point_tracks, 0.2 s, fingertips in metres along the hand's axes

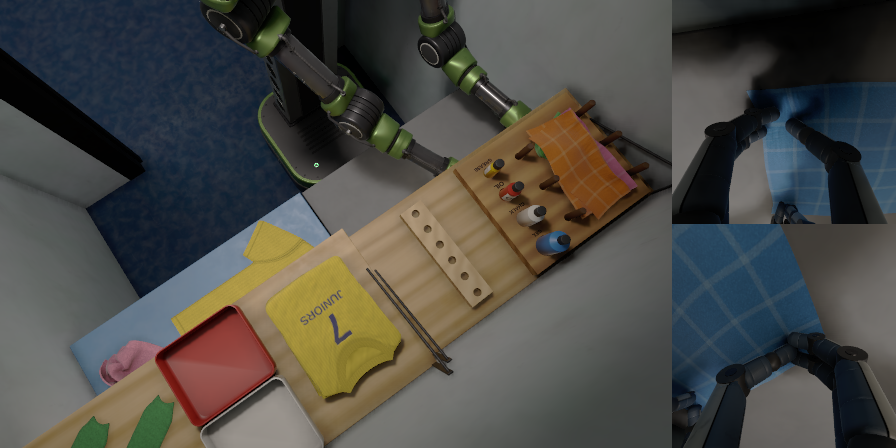R 423 -69 1417, 0 19 98, -100 5 -1, 0, tips 0 4 137, 12 13 143, -12 13 143. L 554 -151 1432, -1 17 98, 39 91 -16, 13, tips 0 10 144, 12 -13 146, -12 -26 146. Base. Camera 1376, 0 -19 -98
0: (482.4, 191.1, 1.299)
1: (473.4, 200.9, 1.417)
2: (467.0, 201.2, 1.417)
3 thumb: (0.000, 0.004, 0.137)
4 index: (0.012, 0.013, 0.143)
5 middle: (-0.012, 0.013, 0.143)
10: (526.5, 163.7, 1.313)
11: (512.8, 179.9, 1.429)
12: (508.1, 170.6, 1.434)
13 thumb: (0.000, 0.010, 0.144)
14 index: (0.012, -0.013, 0.146)
15 middle: (-0.012, -0.026, 0.146)
base: (0.000, 0.000, 0.000)

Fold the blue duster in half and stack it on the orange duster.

3 thumb: (0.000, 0.010, 0.136)
4 index: (0.012, 0.007, 0.141)
5 middle: (-0.012, 0.007, 0.141)
10: (525.7, 163.8, 1.317)
11: (511.8, 179.5, 1.433)
12: (507.5, 171.0, 1.438)
13 thumb: (0.000, 0.009, 0.145)
14 index: (0.012, -0.010, 0.147)
15 middle: (-0.012, -0.025, 0.147)
